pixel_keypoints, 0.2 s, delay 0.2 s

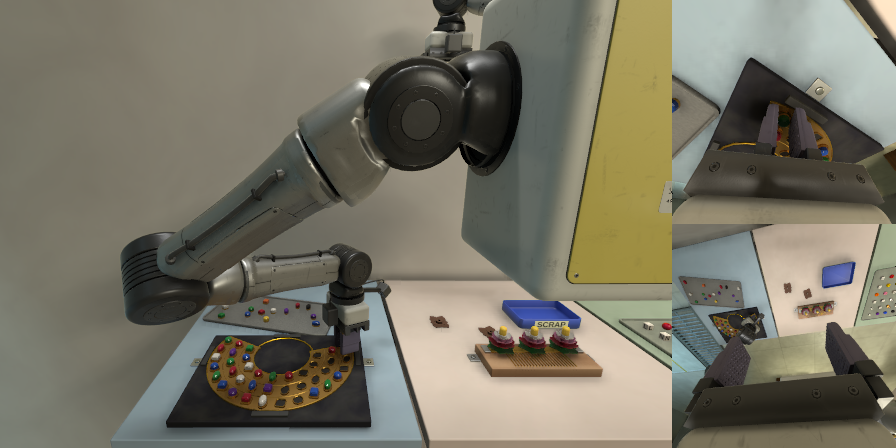R 254 -328 814, -1 97 25, 100 0 2, 94. L 22 247 724, 0 97 26, 42 23 -88, 17. Camera 456, 1 -97 -25

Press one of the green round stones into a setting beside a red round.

R612204500 L510590496514677496506663496
